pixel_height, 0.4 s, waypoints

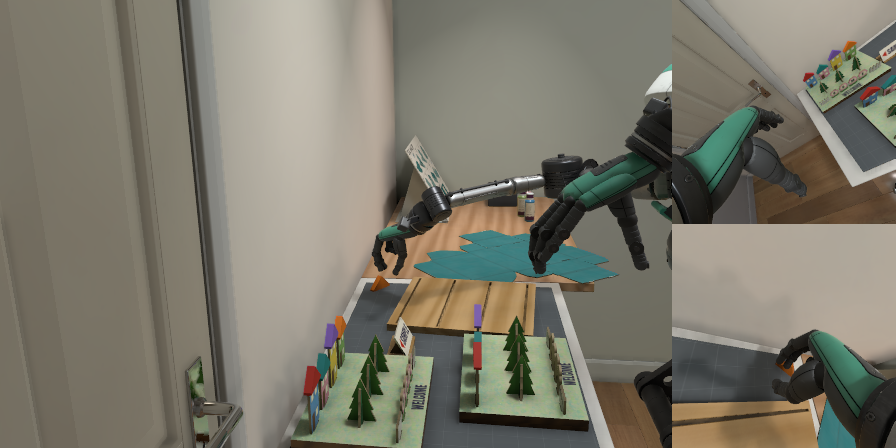R 108 526 1571, -9 98 15, -76 -16 63, 23, tips 15 28 124, 24 66 125, 7 66 125, -10 41 66, -21 39 60. L 297 261 778, 1 100 -1, 98 -1 -19, 96, tips 15 12 123, 21 -106 124, 4 -106 125, -13 -107 122, -28 -104 102. Base. Camera 621, -1 25 97, 100 4 0

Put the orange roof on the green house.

R379268063496509505499t500500500i500499500m500500500r500500499l500500500 L588259360 B500500500
